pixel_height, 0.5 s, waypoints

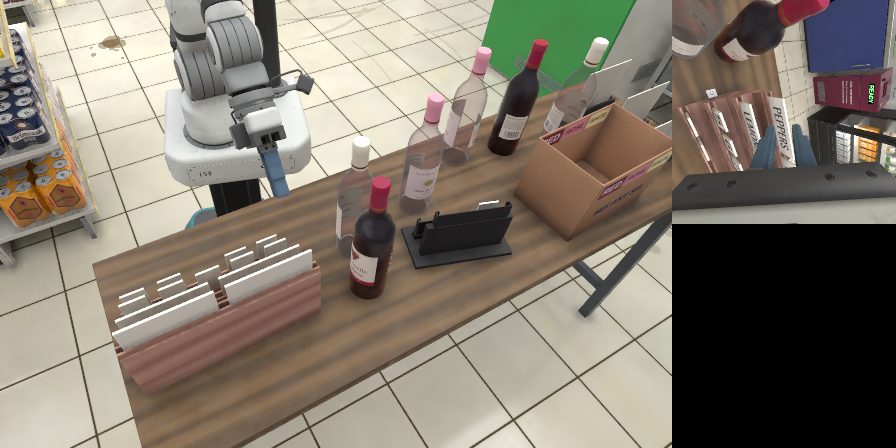R -76 537 515, 29 75 -59, 29 -66 -70, 20. Camera 822, 2 77 64, 100 -2 0

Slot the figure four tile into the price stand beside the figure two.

R175247182544497538500
